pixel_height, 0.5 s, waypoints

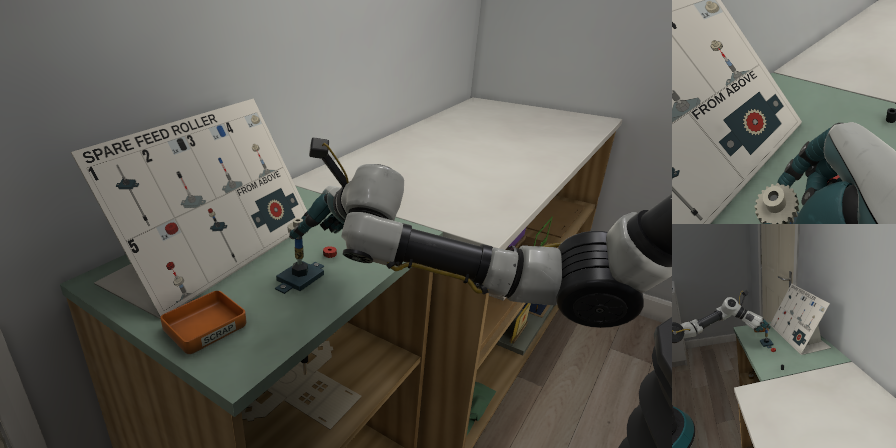R -67 414 794, -70 69 18, 25 0 97, 19, tips 15 23 124, 15 70 125, 6 44 68, -10 40 60, -21 40 55. Base. Camera 524, 0 46 89, 100 1 0

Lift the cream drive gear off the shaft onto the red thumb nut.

R308205146500495500485t501515497i501488497m500500495r500500497l500501497 B500500500
